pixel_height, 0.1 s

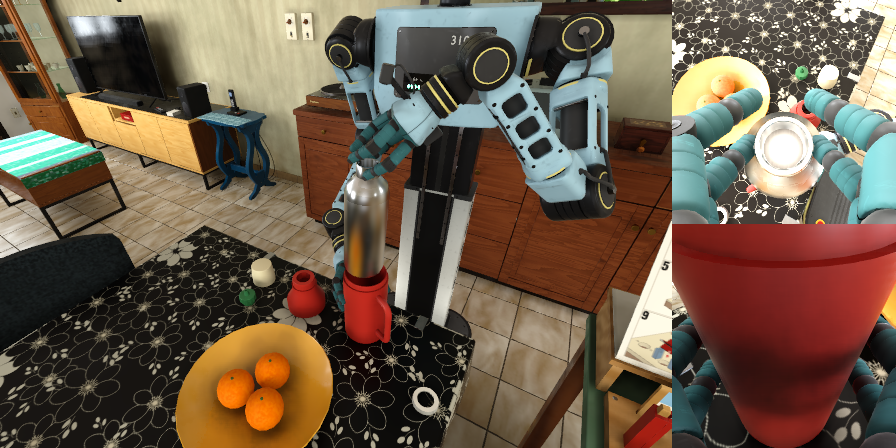R 40 583 538, 27 30 -91, -96 -1 -29, 89, tips 19 -52 132, 19 53 132, -19 52 132, -19 -52 132. L 36 234 524, -75 66 8, 10 0 100, 26, tips 19 21 131, 19 -21 131, -19 -25 132, -19 25 132. Base. Camera 677, -2 57 82, 100 4 0

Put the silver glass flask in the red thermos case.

R362296093499500500485t500531499i500452495m500454495r500547495 L362159440500500500501i500499501m500532486r500468486 B500500500
